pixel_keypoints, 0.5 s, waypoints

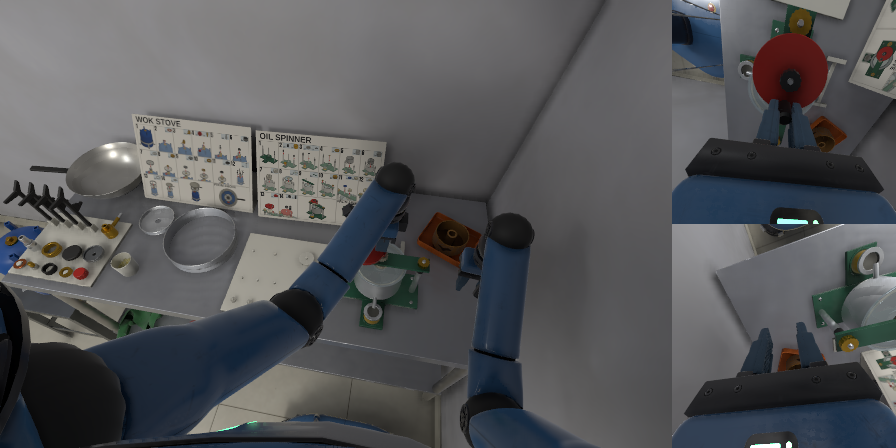R 318 147 786, 0 59 81, -96 -22 16, 35. L 115 47 828, 0 58 81, 15 -80 58, 18. Base. Camera 951, 0 -58 -81

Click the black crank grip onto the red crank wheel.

R650553500 L550488512544525505544535518 B500500500
